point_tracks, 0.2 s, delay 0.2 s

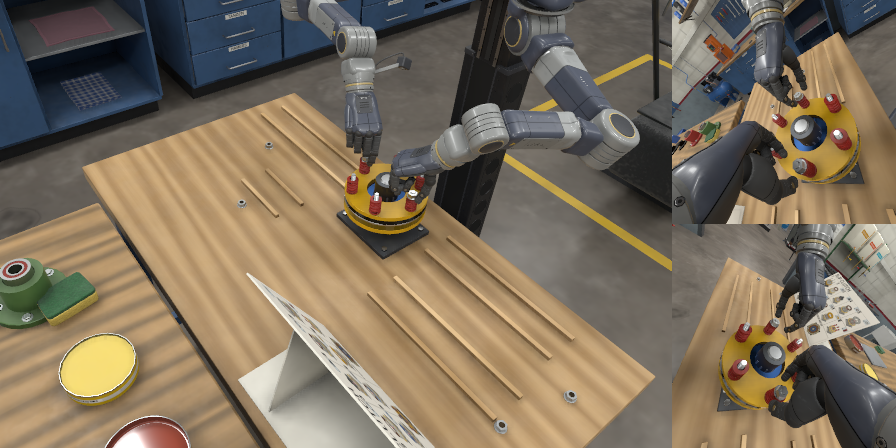R 71 -154 1223, -2 72 69, 16 69 -71, 19, tips 17 24 125, 14 71 125, 6 43 74, -10 40 66, -22 39 59. L 147 -62 1127, -6 72 69, 88 36 -30, 18, tips 15 -24 124, 15 -69 125, 6 -44 74, -9 -40 66, -21 -39 60. Base. Camera 896, 4 -72 -70
0: (370.7, 106.3, 1.140)
1: (365.5, 148.2, 1.237)
2: (369.0, 158.7, 1.210)
3: (0.017, 0.024, 0.125)
4: (0.014, 0.071, 0.125)
5: (0.006, 0.043, 0.074)
6: (-0.010, 0.040, 0.066)
7: (-0.022, 0.039, 0.059)
10: (416.9, 144.4, 1.044)
11: (415.8, 195.8, 1.121)
12: (398.7, 189.5, 1.132)
13: (0.015, -0.024, 0.124)
14: (0.015, -0.069, 0.125)
15: (0.006, -0.044, 0.074)
16: (-0.009, -0.040, 0.066)
17: (-0.021, -0.039, 0.060)
base: (0.000, 0.000, 0.000)

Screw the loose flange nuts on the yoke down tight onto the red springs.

0: (369.3, 107.5, 1.139)
1: (363.3, 148.9, 1.236)
2: (366.7, 159.5, 1.209)
3: (0.016, 0.024, 0.124)
4: (0.013, 0.071, 0.124)
7: (-0.021, 0.039, 0.059)
10: (421.3, 143.0, 1.053)
11: (421.2, 193.6, 1.131)
12: (404.3, 187.6, 1.143)
14: (0.016, -0.070, 0.125)
16: (-0.010, -0.040, 0.066)
17: (-0.021, -0.039, 0.059)
